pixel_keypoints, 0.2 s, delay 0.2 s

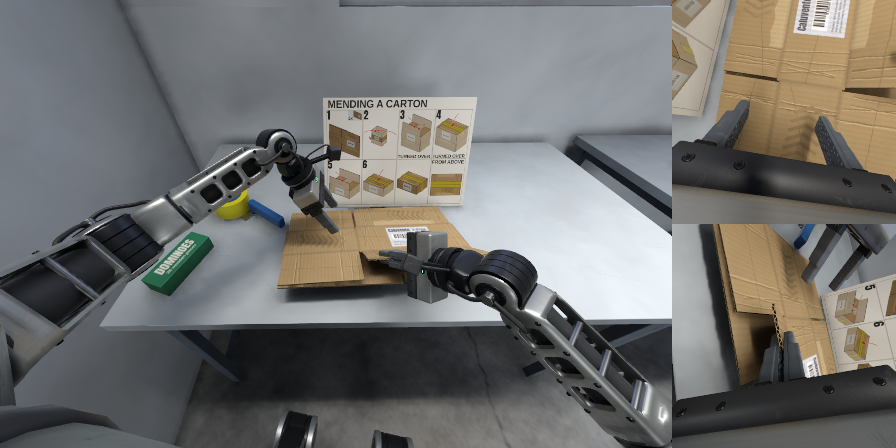R 102 66 484, -53 -3 84, -3 -100 -5, 3. L -9 -22 581, 50 60 63, 3 72 -70, 80. Base. Head 10 46. Camera 489, 0 -70 -72

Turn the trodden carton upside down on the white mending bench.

R622455370560490388559478398 L427390517465463475473425479 B500500500
